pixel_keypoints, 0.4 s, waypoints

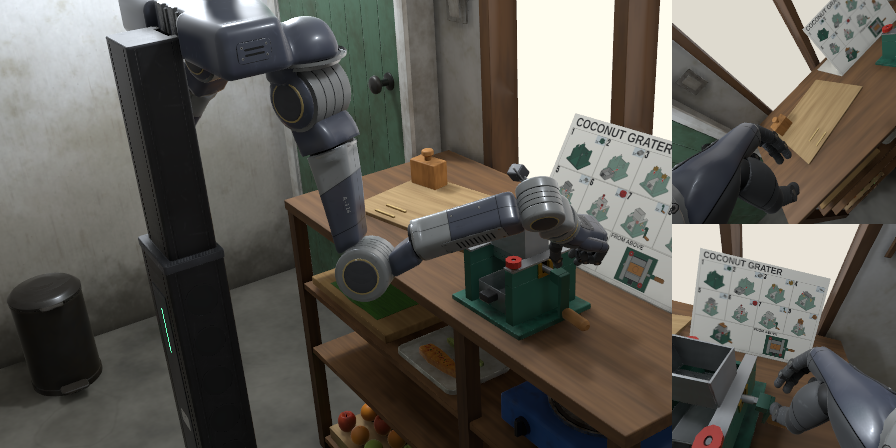R 408 61 1483, -1 65 76, 92 -29 26, 19, tips 15 28 124, 24 62 126, 6 62 125, -10 40 66, -22 39 60. L -88 -271 1958, 11 90 42, -95 21 -22, 33, tips 15 -23 124, 23 -71 126, 7 -71 126, -10 -41 66, -21 -39 60. Base. Camera 870, -10 -90 -42

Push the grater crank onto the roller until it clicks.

R767564478733587498746582493t500507500i500491500m500492500r500500500l500500500 L455248500451327500471321499t500500500m500501500r500500499l500500500 B500500500
